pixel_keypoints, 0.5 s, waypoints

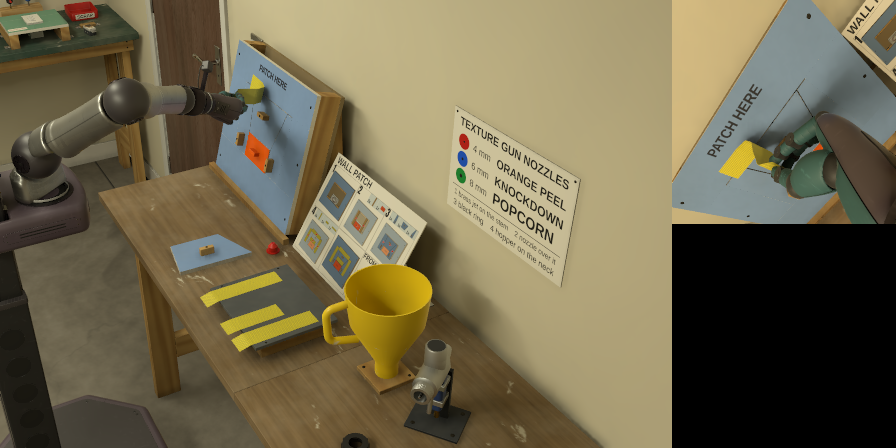R -283 -354 2379, 4 -33 94, 91 41 10, 0, tips 16 40 124, 24 50 125, 6 52 124, -10 43 56, -22 42 51. Base. Camera 1334, 1 -85 -53

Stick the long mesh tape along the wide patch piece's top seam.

R387321501391306501397310501t502513495i498495498m500493496r500499500l500500500 B500500500
